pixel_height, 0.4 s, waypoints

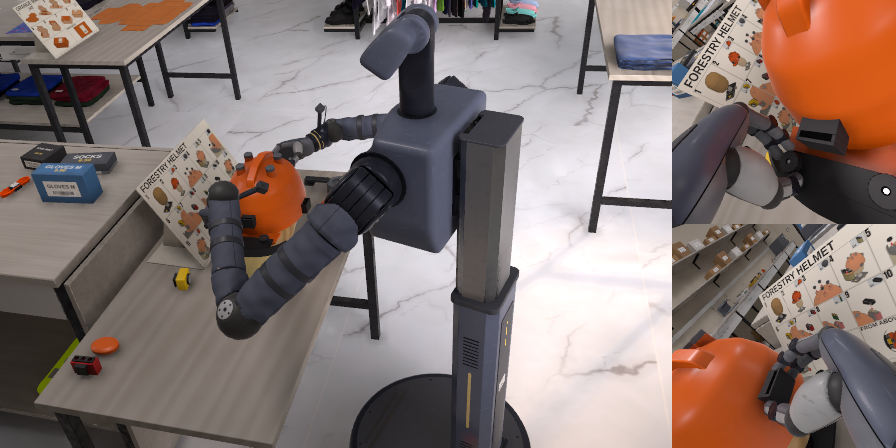R -244 938 1622, -26 18 -95, -96 -1 26, 29, tips 16 24 124, 25 68 126, 5 68 126, -10 43 56, -22 42 51. L -366 969 1347, -2 100 6, 46 6 -88, 24, tips 16 -27 124, 23 -67 125, 5 -65 124, -10 -43 56, -22 -41 51. Base. Camera 1163, -5 58 81, 100 9 0

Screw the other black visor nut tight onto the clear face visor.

R280166224500500500485t504544480i496475491m500479491r500500500l500500500 L228234193500440499499t498501500i501501500m500501500r500501502l500501502 B500500500
